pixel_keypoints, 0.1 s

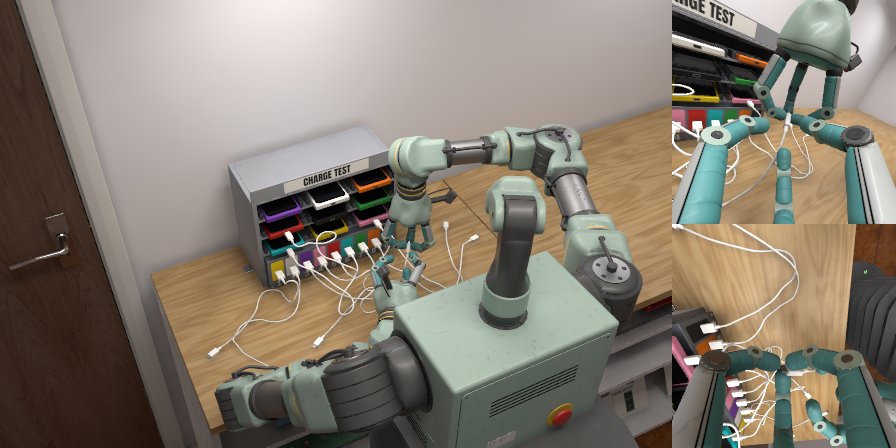R 158 49 1619, 3 76 65, -23 64 -73, 8, tips 0 -13 132, 11 4 132, -10 5 133. L 140 84 1570, 18 -65 74, 64 -50 -59, 40, tips 0 29 146, 24 -14 146, -24 -14 146. Base. Camera 1253, -3 -75 -66

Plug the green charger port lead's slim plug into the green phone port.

R572466499570526498569534502t500502498i492498495m508497495 L558620500577548500555569501t500501500i502499500m498498501 B500500500
